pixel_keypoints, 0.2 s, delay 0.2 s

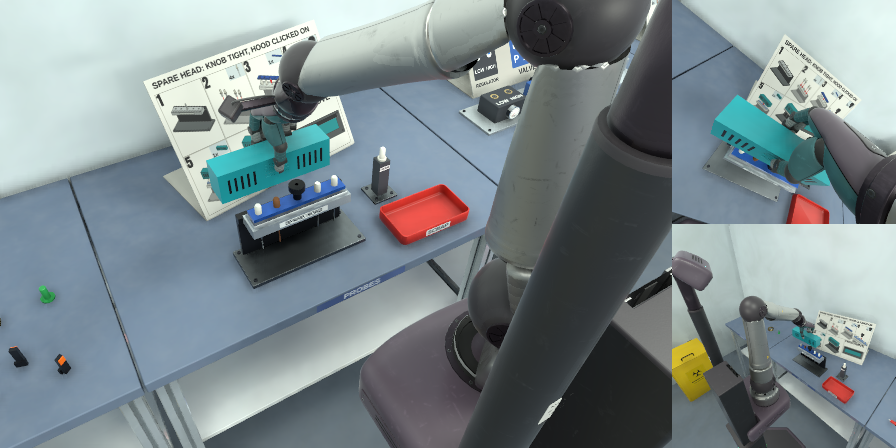R -105 -112 886, -1 70 71, -50 -62 61, 41, tips 15 22 124, 25 78 125, 7 79 125, -10 42 56, -22 41 51. Base. Camera 1657, 1 -70 -71

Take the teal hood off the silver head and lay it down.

R356330463375437471366413462t506548476i497473493m499474491r500500500l501499501
